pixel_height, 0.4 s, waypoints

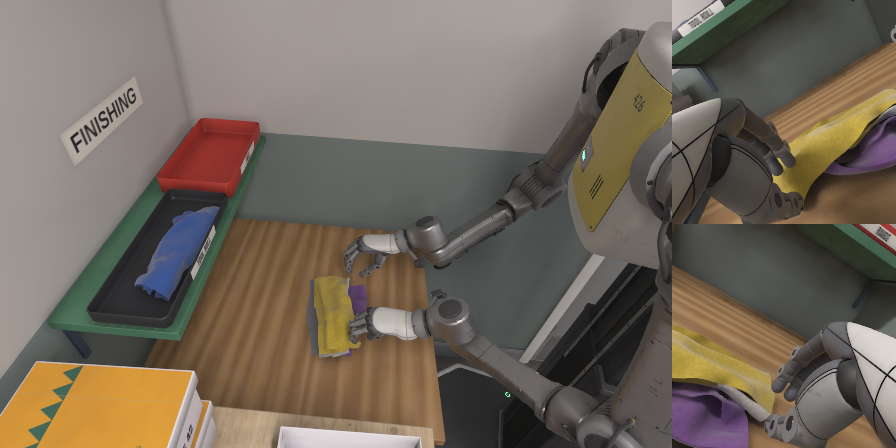R 93 822 730, -39 92 -6, -91 -37 18, 22, tips 15 32 134, 25 70 135, 7 70 135, -11 71 131. L 105 830 531, -41 90 13, 91 42 -7, 26, tips 15 -30 134, 25 -72 136, 7 -73 135, -11 -73 131. Base. Camera 885, 3 66 75, 100 -4 0

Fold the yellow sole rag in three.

R356269063500500500501t500500500i500500500m500499500r500499500 L364336048497499483499t500501500i500500499m500500500r500500500
